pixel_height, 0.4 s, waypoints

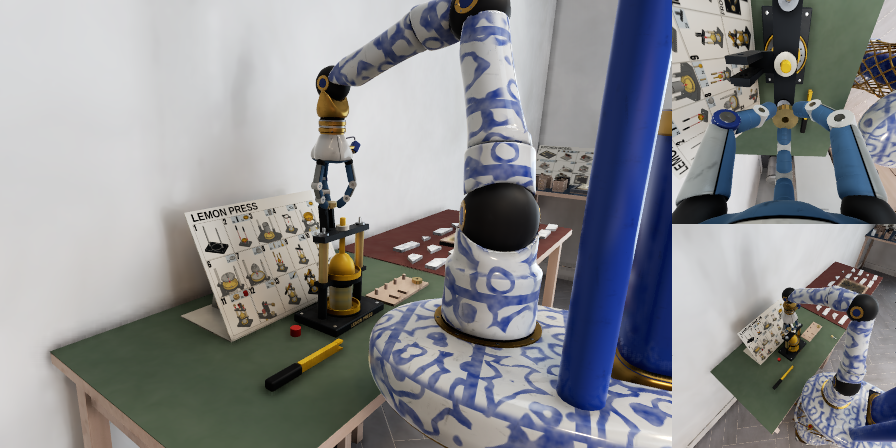R -8 197 994, 0 100 1, 40 1 -92, 23, tips 0 -18 147, 17 10 147, -18 11 146. Base. Camera 493, 1 24 97, 100 -2 0

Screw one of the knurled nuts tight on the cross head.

R323216263499479500485t500510496i487492493m512493494 B500500500
